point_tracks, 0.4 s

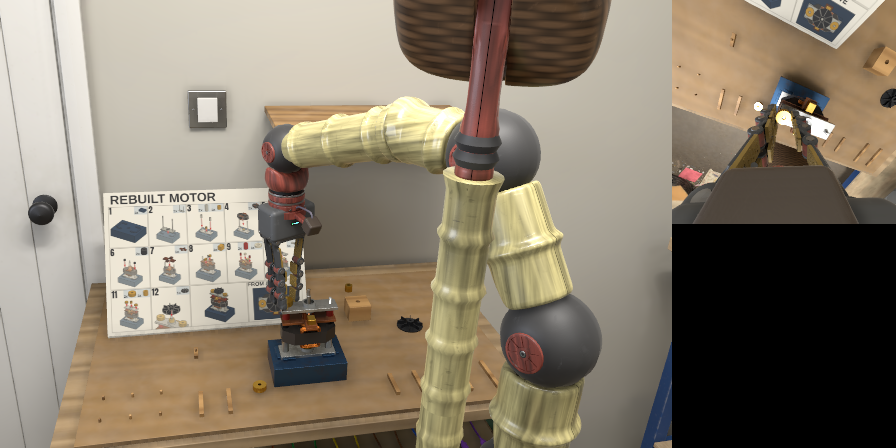R -92 128 1187, -3 92 40, 78 -22 58, 23. Base. Camera 766, 5 -92 -39
0: (285.6, 232.9, 1.139)
1: (275.7, 295.4, 1.174)
2: (294.9, 288.8, 1.199)
base: (0.000, 0.000, 0.000)

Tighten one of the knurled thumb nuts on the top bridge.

0: (285.5, 233.6, 1.138)
1: (276.5, 291.1, 1.190)
2: (294.2, 294.4, 1.181)
